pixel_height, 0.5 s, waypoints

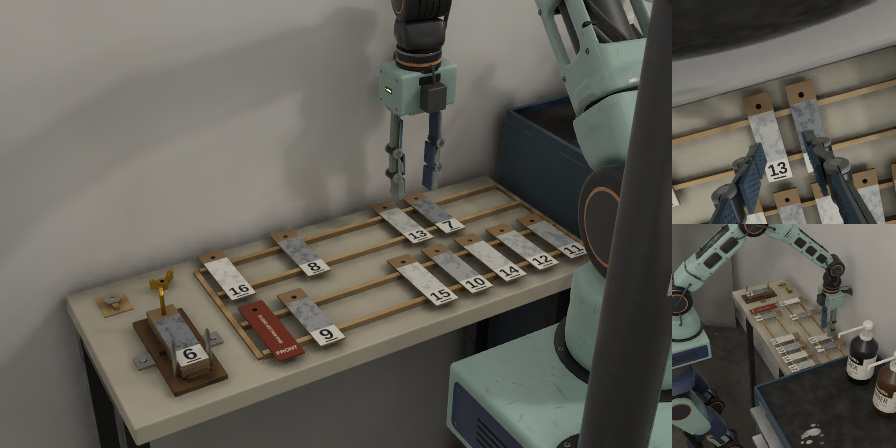R 110 660 1228, 0 100 0, 88 0 48, 44. Base. Camera 738, 0 51 86, 100 1 0

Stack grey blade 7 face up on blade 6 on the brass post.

R428187048501500500500 B500500500
